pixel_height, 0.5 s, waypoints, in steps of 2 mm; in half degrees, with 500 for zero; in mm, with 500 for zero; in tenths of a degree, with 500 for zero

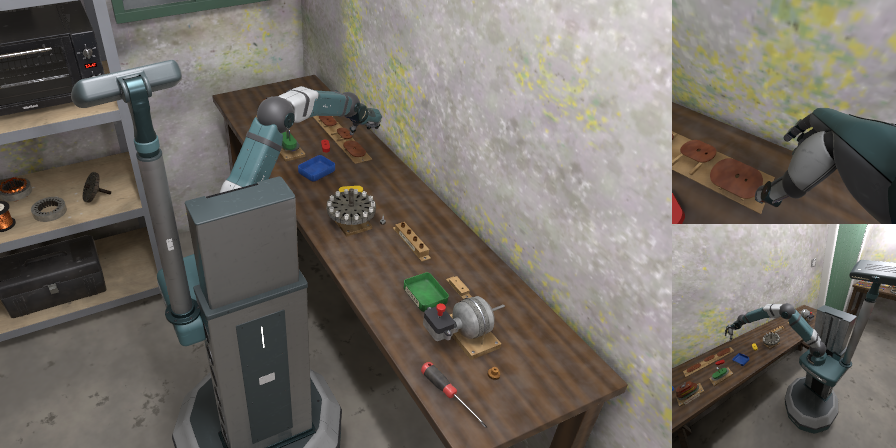R 103 1101 1899, -17 88 44, 92 -2 40, 54, tips 15 0 124, 15 93 126, 6 44 74. Base. Camera 2035, 0 63 78, 100 0 0

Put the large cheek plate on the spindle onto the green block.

R356144418503497504499t500500500m500500500 B501500500
